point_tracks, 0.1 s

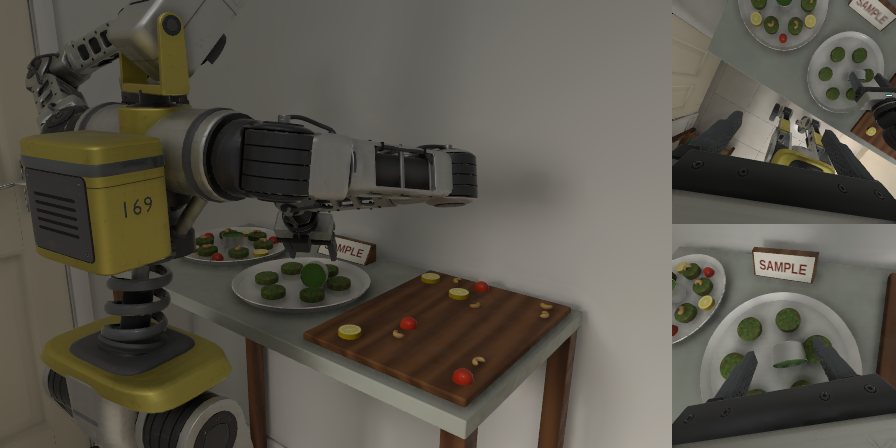R -49 62 1185, 13 55 82, 98 5 -19, 78. L -338 -167 1086, 6 92 40, 92 10 -37, 110. Base. Camera 462, 0 -96 -27
0: (301.7, 220.8, 1.086)
1: (289.7, 250.8, 1.195)
2: (334.6, 253.7, 1.176)
10: (148.6, 73.8, 1.038)
11: (188.2, 138.4, 1.061)
12: (134.1, 135.5, 1.110)
base: (0.000, 0.000, 0.000)

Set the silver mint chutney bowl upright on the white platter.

0: (301.7, 223.0, 1.088)
1: (289.8, 252.8, 1.196)
2: (334.6, 255.8, 1.177)
10: (148.7, 73.8, 1.038)
11: (188.2, 138.5, 1.061)
12: (134.2, 135.5, 1.110)
